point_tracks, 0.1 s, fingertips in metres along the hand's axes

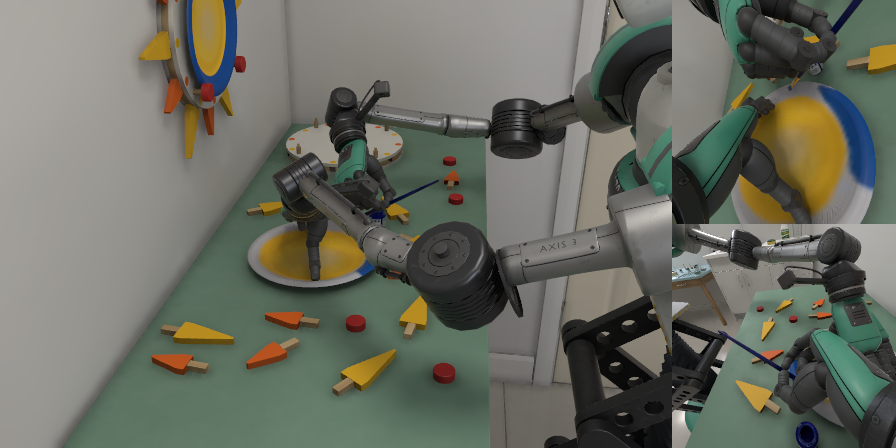R 91 -26 1191, 62 78 1, -46 38 -80, 0, tips 18 38 106, 19 54 108, 7 45 62, -10 43 56, -22 42 51. L -33 57 1197, 3 89 46, 1 46 -89, 96, tips 15 36 106, 21 -130 107, 4 -131 109, -13 -131 105, -31 -125 83. Base. Camera 603, -3 -89 -46
0: (344.7, 152.4, 1.189)
1: (390.9, 205.5, 1.199)
2: (386.2, 209.8, 1.183)
3 thumb: (0.018, 0.038, 0.106)
4 index: (0.019, 0.054, 0.108)
5 middle: (0.007, 0.045, 0.062)
6 ring: (-0.010, 0.043, 0.056)
7 little: (-0.022, 0.042, 0.051)
10: (312.9, 192.7, 1.141)
11: (315.1, 274.1, 1.145)
12: (316.2, 239.8, 1.248)
13 thumb: (0.015, 0.036, 0.106)
14 index: (0.021, -0.130, 0.107)
15 middle: (0.004, -0.131, 0.109)
16 ring: (-0.013, -0.131, 0.105)
17 little: (-0.031, -0.125, 0.083)
base: (0.000, 0.000, 0.000)

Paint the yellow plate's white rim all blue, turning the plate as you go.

0: (345.1, 154.4, 1.188)
1: (390.4, 208.0, 1.201)
2: (386.0, 212.4, 1.185)
3 thumb: (0.020, 0.059, 0.095)
4 index: (0.026, 0.030, 0.081)
10: (312.6, 195.4, 1.143)
11: (315.2, 276.7, 1.147)
12: (316.2, 242.4, 1.250)
13 thumb: (0.014, 0.036, 0.107)
14 index: (0.021, -0.129, 0.107)
15 middle: (0.005, -0.132, 0.108)
